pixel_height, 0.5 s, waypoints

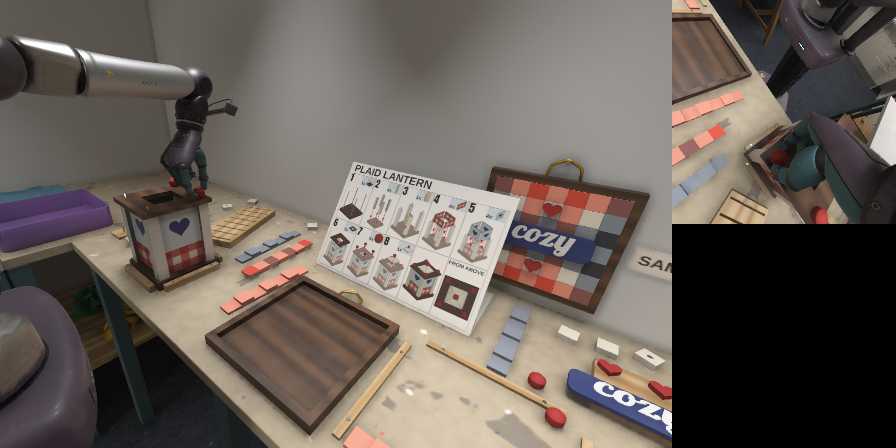R -322 252 728, 8 97 25, -27 26 -93, 12, tips 16 28 124, 15 66 126, 7 45 63, -10 43 56, -22 42 51. Base. Camera 466, 2 41 91, 100 -4 0

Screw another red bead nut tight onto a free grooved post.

R197188215500500501510t500494500i500509499m500498508r500499504l501498505 B500500500
